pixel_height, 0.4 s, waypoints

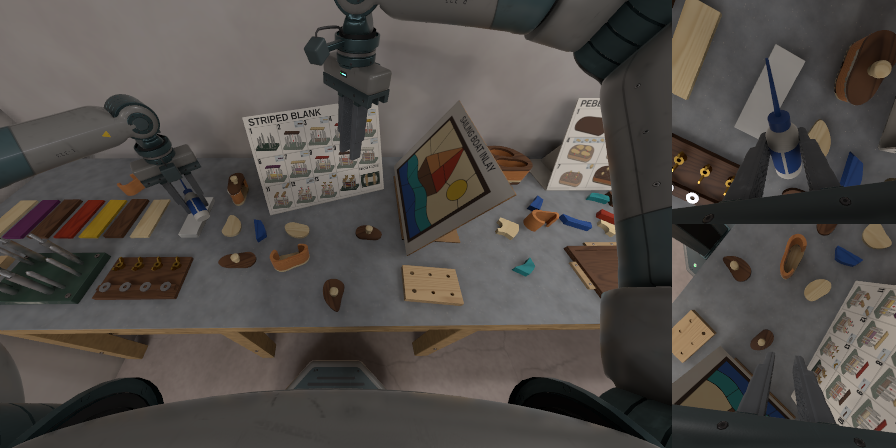R 31 290 439, -1 100 0, -59 -1 81, 26. L -409 482 449, 0 100 0, 79 0 61, 37. Base. Head 0 52. Camera 580, 0 79 62, 100 0 0

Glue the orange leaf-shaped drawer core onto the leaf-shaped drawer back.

R404118356499576499500 L195204098500500500490 B500500500
